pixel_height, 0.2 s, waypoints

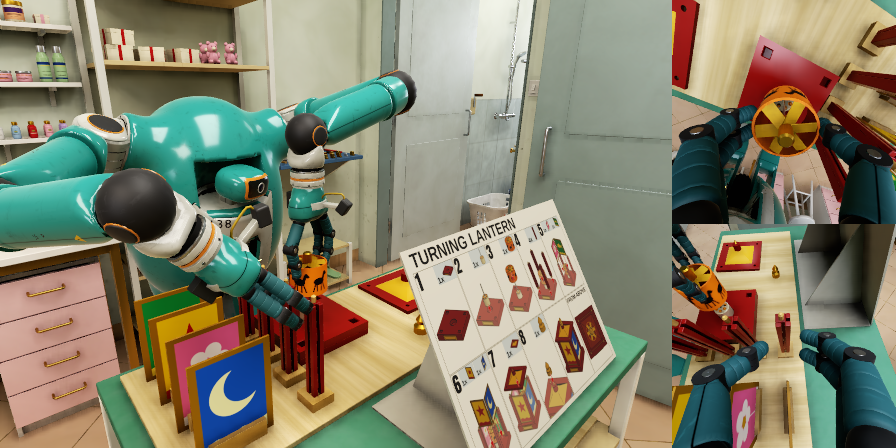R -67 272 501, 55 71 45, 63 0 -77, 34, tips 0 -26 146, 12 25 147, -12 25 147. L -51 304 723, 0 100 0, -48 0 -88, 63, tips 0 43 145, 12 -37 147, -12 -37 147. Base. Camera 459, 0 30 95, 100 1 0

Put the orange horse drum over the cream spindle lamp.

R286303188500500500501t500500500i500501500m500500500 L309264149499499499485t500486498i500510499m500510499 B500500500
